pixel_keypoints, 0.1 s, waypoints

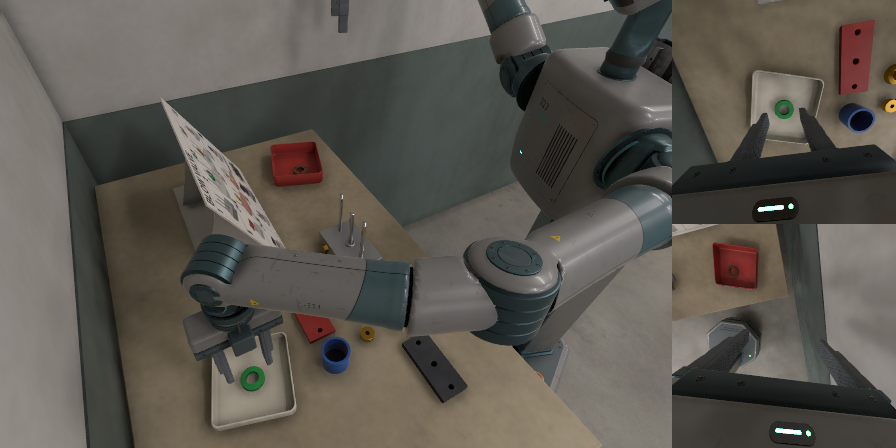R 8 -571 1060, -2 71 71, -15 -70 70, 128. L -149 239 647, -2 71 71, 88 -32 35, 57. Base. Camera 694, 2 -71 -71

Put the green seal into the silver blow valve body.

R503129500506207500498181500 L401655503433694503390724503 B500500500
